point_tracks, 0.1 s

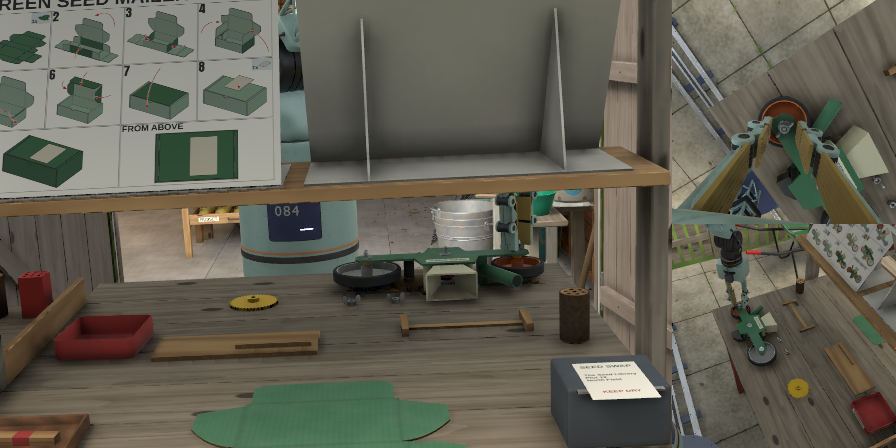R 341 19 1866, 5 98 21, -65 19 -73, 41. Camera 1363, -5 -98 -21
0: (515.0, 170.3, 1.841)
1: (524.2, 230.1, 1.888)
2: (507.3, 236.5, 1.844)

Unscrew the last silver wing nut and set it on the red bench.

0: (515.0, 170.3, 1.841)
1: (518.7, 232.2, 1.874)
2: (512.9, 234.4, 1.858)
